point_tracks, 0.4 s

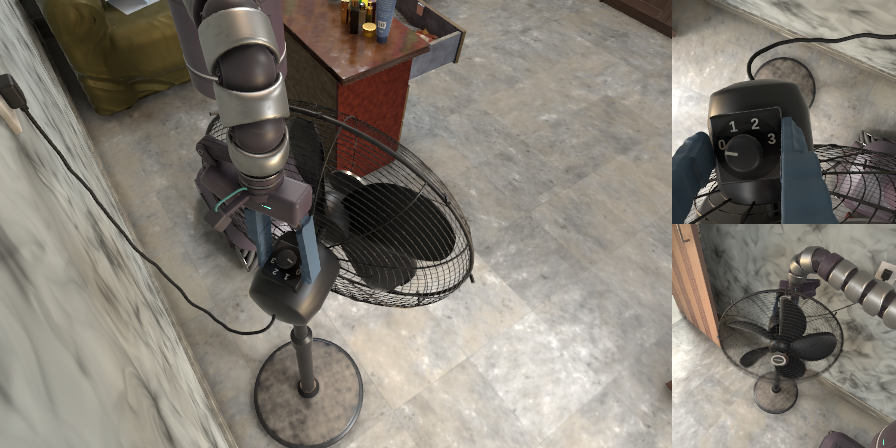R -118 58 767, -6 67 74, -91 -35 24, 72. Camera 1540, 1 -58 -81
0: (263.3, 208.3, 0.679)
1: (290.7, 266.1, 0.756)
2: (244.6, 246.9, 0.778)

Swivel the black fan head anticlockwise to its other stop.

0: (261.7, 212.7, 0.676)
1: (290.2, 265.2, 0.759)
2: (246.4, 255.9, 0.770)
